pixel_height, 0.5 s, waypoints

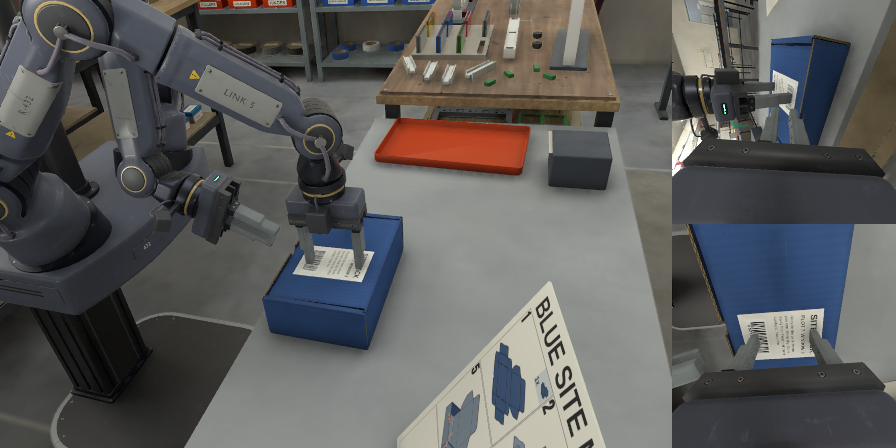R -53 532 676, 3 100 -1, 95 -3 -30, 72. L -156 499 708, 86 44 -26, -42 90 13, 14. Base. Camera 618, -5 57 82, 100 9 0

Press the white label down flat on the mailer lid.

R331244114500500499503 L273219131498501503515 B500500500
